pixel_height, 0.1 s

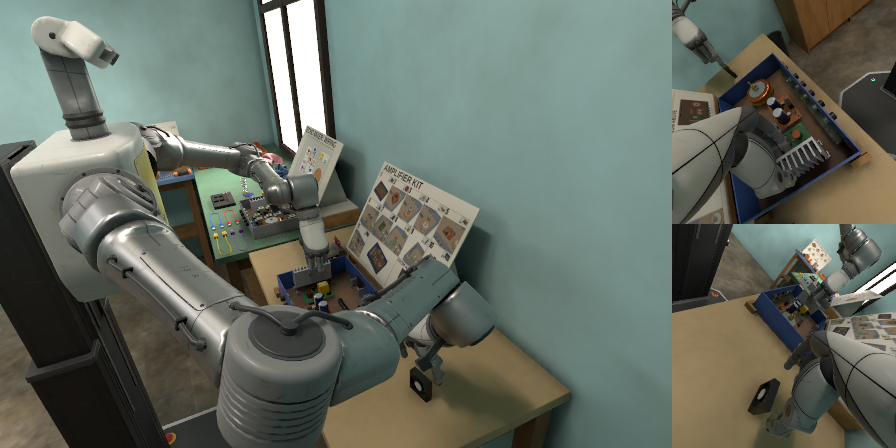R 115 605 563, 11 99 8, -53 0 85, 49, tips 11 6 134, 16 95 135, 7 47 80, -11 43 71. L -122 598 946, -11 95 29, -36 -31 88, 21, tips 16 -32 134, 26 -68 135, 7 -69 135, -11 -47 60. Base. Camera 684, -4 44 90, 100 8 0

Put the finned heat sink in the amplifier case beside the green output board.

R418365079500500500499t500501500i500499500m500500499r500500499 L311266084495499497485t500472490i497516494m499515493r500501500
